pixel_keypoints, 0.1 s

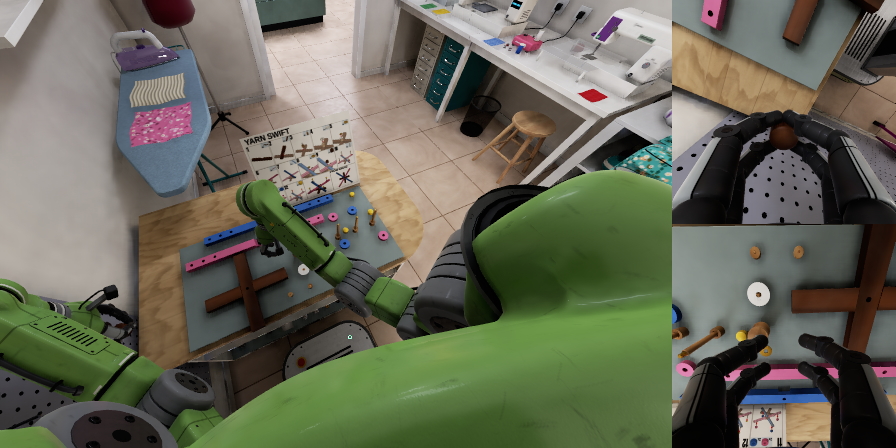R -179 70 721, -2 50 86, -91 35 -23, 33, tips 18 -25 147, 18 24 146, -18 24 147, -18 -24 147. L -511 253 533, 0 51 86, 74 58 -35, 0, tips 19 5 146, 18 -8 145, -18 -13 147, -18 12 146. Base. Camera 781, 0 -51 -86

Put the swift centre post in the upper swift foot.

R449502540465523534447534533t500499500i500501500m500501500r500499500 L235647500288661500284652500t499496498i500505498m500509497r500491497 B500500500
